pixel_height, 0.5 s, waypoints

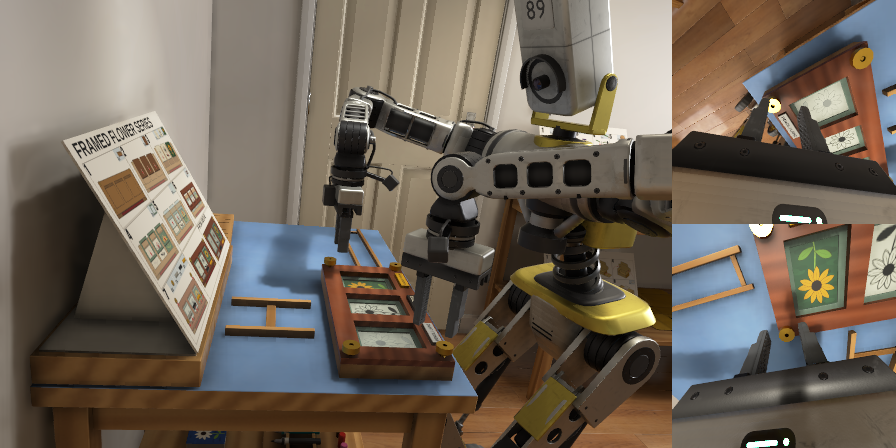R 43 317 941, 0 100 0, 12 0 -99, 38. L 173 316 631, 0 100 0, -81 0 59, 39. Base. Camera 403, 3 28 96, 99 -10 0

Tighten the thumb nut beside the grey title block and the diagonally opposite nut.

R331246075500443500500 L445328075500445500500 B500500500
